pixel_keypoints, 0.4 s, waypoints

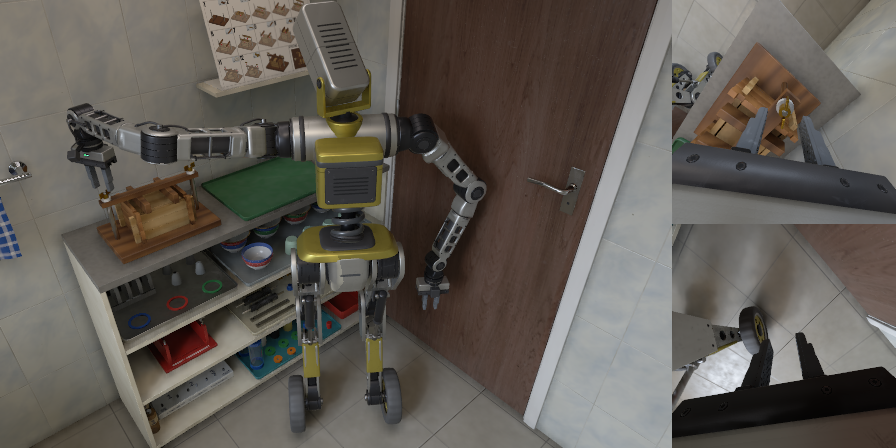R 348 302 1868, 0 84 55, 100 -6 8, 30. L -677 -113 1463, 0 84 55, -94 -19 30, 42. Base. Camera 1743, 0 -84 -55

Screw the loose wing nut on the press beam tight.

L257387503261442501275445504 B500500500
